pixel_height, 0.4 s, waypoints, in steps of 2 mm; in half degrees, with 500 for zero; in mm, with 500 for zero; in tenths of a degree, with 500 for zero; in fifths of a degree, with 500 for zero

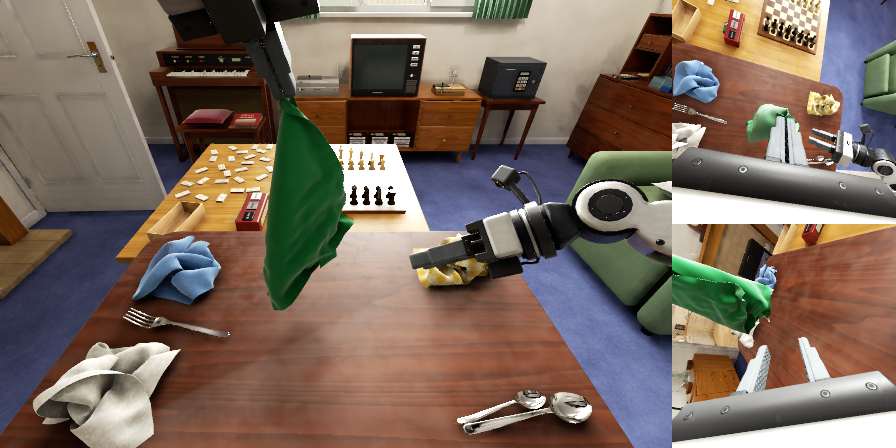R 128 307 319, -82 54 20, 54 60 59, 40. L -55 73 335, 17 85 49, 98 -17 -4, 2. Base. Head 0 37. Camera 1283, 0 60 80, 100 0 0

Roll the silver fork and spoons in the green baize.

R415265486513514496492 L281082605500500501503 B500500500 E500501
